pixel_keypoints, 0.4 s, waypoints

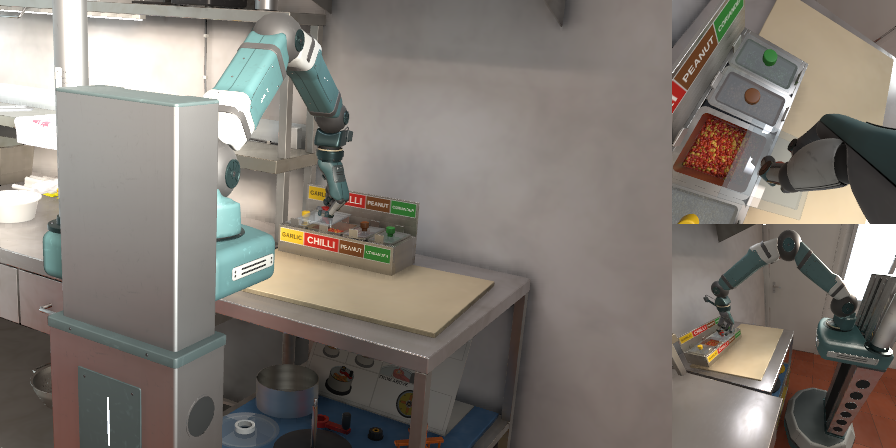R -33 -33 1939, -44 63 64, 50 76 -41, 0, tips 36 51 117, 21 42 64, 4 44 115. Base. Camera 1395, 5 -97 -25

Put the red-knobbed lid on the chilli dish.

R505428503481472503485481503t495500501i500499501m500498499
